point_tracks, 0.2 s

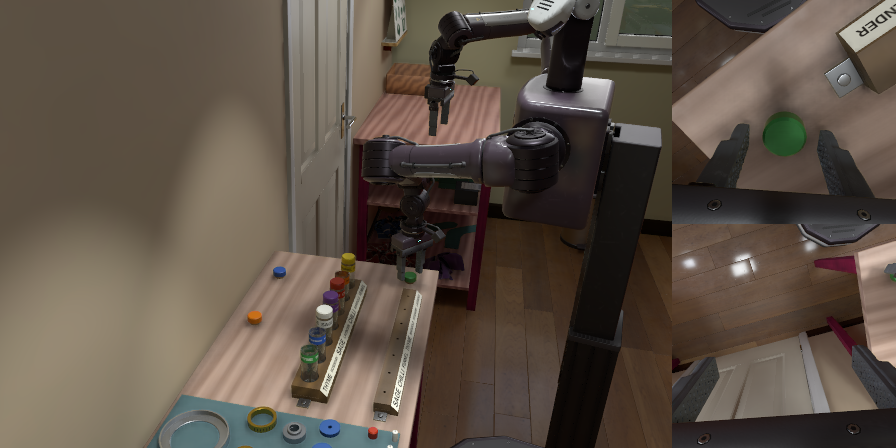R 294 -282 1807, -1 90 44, -41 40 -82, 110. L 203 131 1723, -1 90 44, -80 26 -54, 56. Base. Camera 912, 1 -90 -44
0: (441.1, 83.0, 1.753)
1: (443.7, 118.6, 1.860)
2: (431.2, 131.1, 1.753)
10: (411.9, 231.9, 1.669)
11: (398.7, 275.2, 1.702)
12: (419.3, 266.9, 1.743)
base: (0.000, 0.000, 0.000)

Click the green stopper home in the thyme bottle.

0: (441.2, 83.1, 1.753)
1: (443.8, 118.6, 1.860)
2: (431.3, 131.1, 1.753)
10: (412.0, 233.5, 1.671)
11: (398.9, 276.7, 1.704)
12: (419.4, 268.4, 1.745)
